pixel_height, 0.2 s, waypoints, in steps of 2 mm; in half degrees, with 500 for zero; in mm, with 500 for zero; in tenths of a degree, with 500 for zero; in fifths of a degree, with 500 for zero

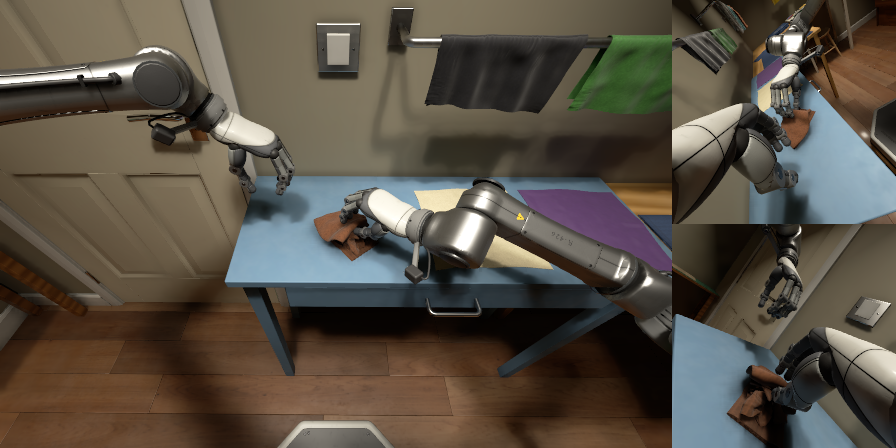R 37 454 405, -43 81 39, -60 -58 55, 20, tips 16 32 135, 25 69 135, 6 69 136, -11 69 131. L -140 367 427, 0 100 0, -100 0 -8, 38, tips 14 -23 135, 25 -78 135, 7 -78 135, -11 -78 132. Base. Head 0 48. Camera 1330, 0 75 67, 100 0 0

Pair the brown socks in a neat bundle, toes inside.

R352223439499500499505t499497500i500503500m500503500r500503500 L265186481500501500501t500500500i500500500m500500500r500500500 B501500500 E499497
